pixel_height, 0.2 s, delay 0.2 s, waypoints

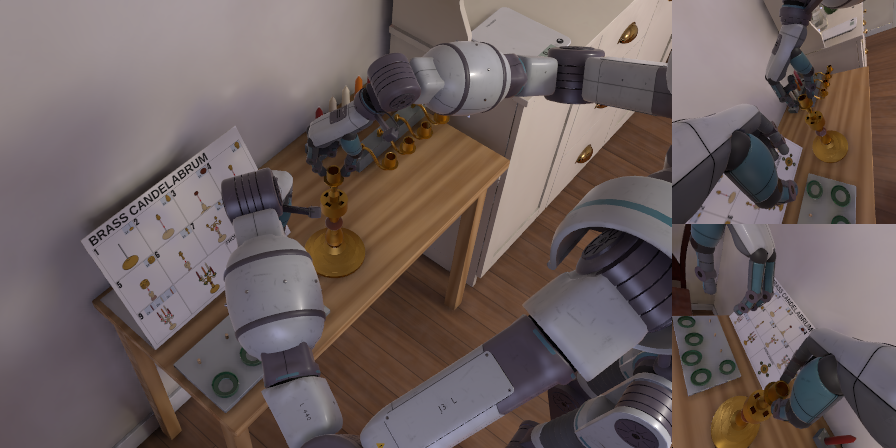R -14 1207 1069, 1 100 -1, -100 1 8, 15, tips 22 32 153, 24 80 154, 9 56 87. L -113 1176 901, 1 100 0, -2 0 -100, 44, tips 21 -26 153, 30 -90 154, 6 -90 154. Base. Camera 1485, 0 79 61, 100 1 0

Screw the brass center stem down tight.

R332168277500499501494t481506500i518494500m500500500 L279224309500499500501t500500500 B500500500
